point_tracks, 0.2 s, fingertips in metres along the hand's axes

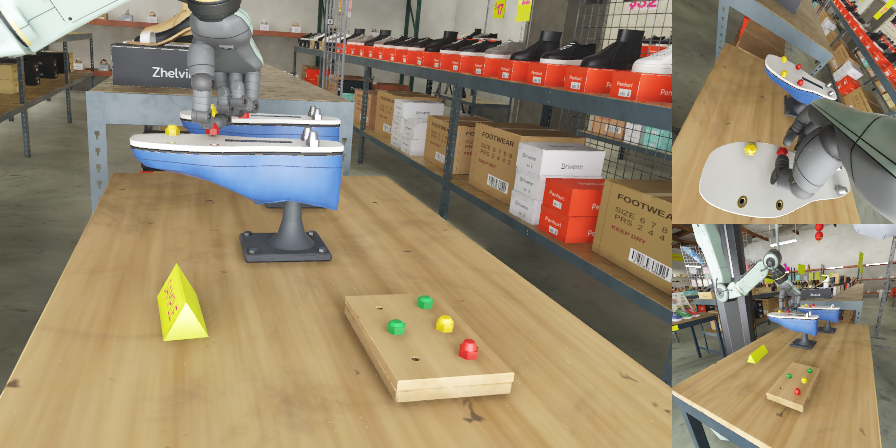R -167 -128 848, -9 98 16, 20 -14 97, 8, tips 23 37 129, 24 76 131, 8 53 89, -14 48 79. Base. Camera 297, 6 -96 -29
0: (218.4, 40.0, 0.829)
1: (209.3, 129.8, 0.834)
2: (217.2, 130.0, 0.861)
3 thumb: (0.023, 0.037, 0.129)
4 index: (0.024, 0.076, 0.131)
5 middle: (0.008, 0.053, 0.089)
6 ring: (-0.014, 0.048, 0.079)
base: (0.000, 0.000, 0.000)

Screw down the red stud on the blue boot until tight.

0: (216.6, 39.9, 0.831)
1: (212.9, 130.0, 0.835)
2: (215.2, 129.7, 0.863)
6 ring: (-0.014, 0.049, 0.079)
